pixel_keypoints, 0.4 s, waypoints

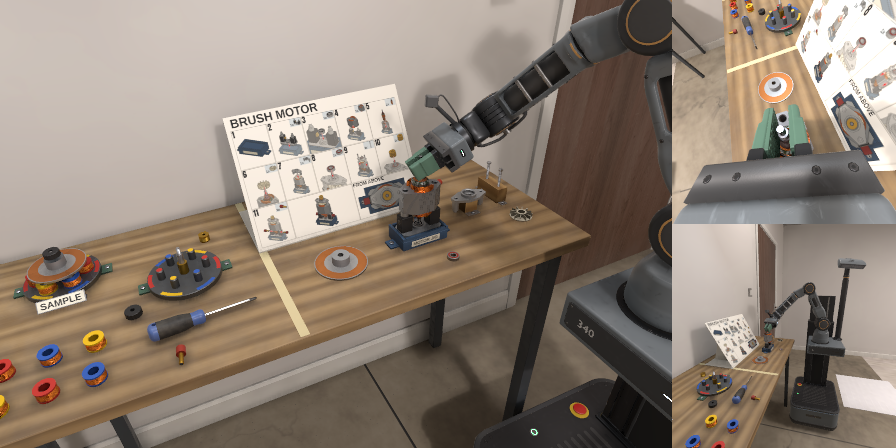R 165 -114 983, -82 56 12, -23 -52 83, 14. Base. Camera 634, -6 -83 -56

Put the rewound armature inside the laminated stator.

R628367501581421509577414497 B500500500
